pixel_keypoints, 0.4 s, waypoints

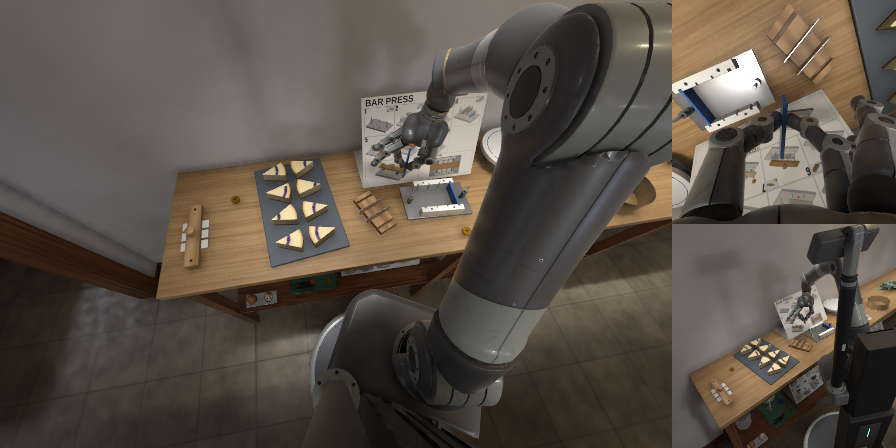R 218 -185 757, -9 46 88, -95 -31 6, 1, tips 0 -13 175, 30 95 176, 0 11 177, -30 105 172. Base. Camera 755, 0 -47 -88

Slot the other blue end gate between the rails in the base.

R611394518593436514589436511t500506497i500499500m500490496r500502498 B500500500
